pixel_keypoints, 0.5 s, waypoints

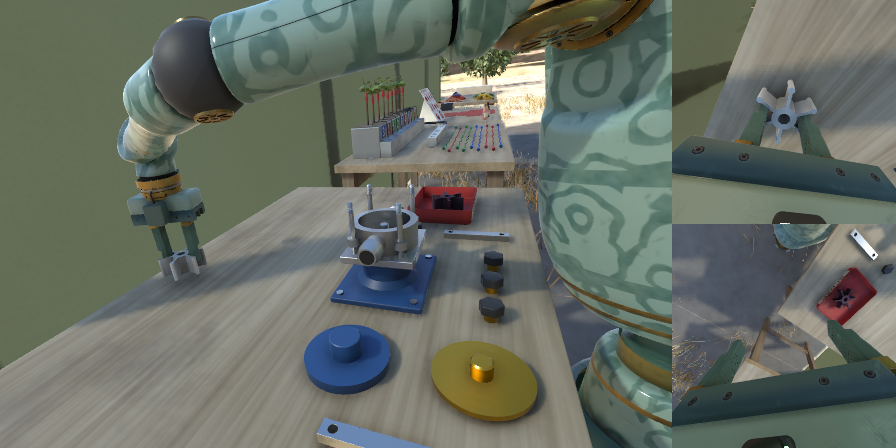R 463 -410 751, 11 93 36, -89 25 -37, 110. L -287 59 650, 11 93 36, 99 -8 -8, 40. Base. Camera 309, -11 -93 -36

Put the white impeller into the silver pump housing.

R720127500 L300311404327422413315423408 B500500500
